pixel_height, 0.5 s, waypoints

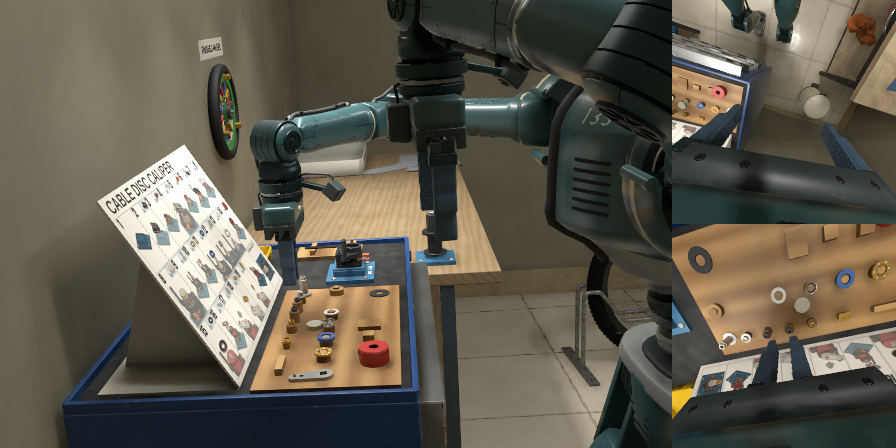R -101 383 1146, 1 100 0, -7 0 -100, 17. L 87 203 771, 0 100 0, 1 0 -100, 110. Base. Camera 466, -2 26 97, 100 8 0

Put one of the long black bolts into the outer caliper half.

R288296050501501501500 L436211263 B499500500
